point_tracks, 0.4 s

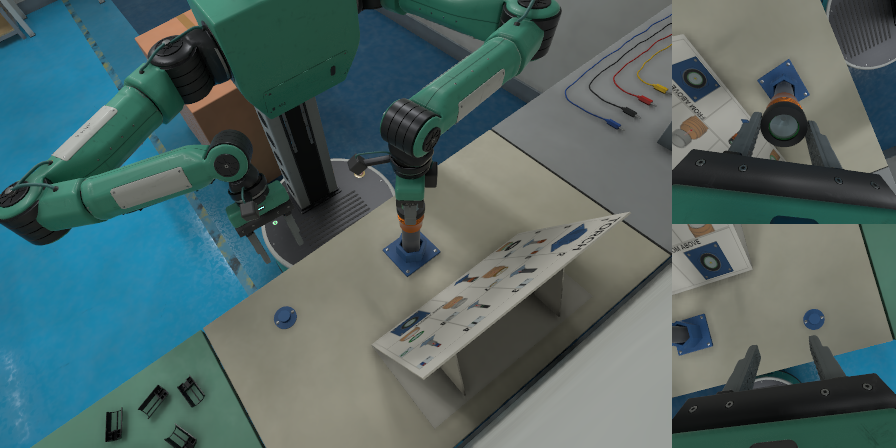R -105 45 811, 35 77 53, -86 49 -14, 61. L 146 -36 808, 16 53 84, 13 -85 51, 55. Base. Camera 868, -15 -53 -84
0: (252.8, 196.7, 0.747)
1: (299.1, 236.0, 0.816)
2: (262.3, 256.6, 0.805)
10: (409.7, 164.5, 0.708)
11: (410.7, 188.9, 0.827)
12: (409.4, 220.6, 0.789)
base: (0.000, 0.000, 0.000)

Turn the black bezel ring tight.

0: (252.8, 196.6, 0.747)
1: (299.1, 235.9, 0.816)
2: (262.3, 256.6, 0.805)
10: (409.6, 164.4, 0.708)
11: (423.9, 195.6, 0.813)
12: (395.8, 212.7, 0.803)
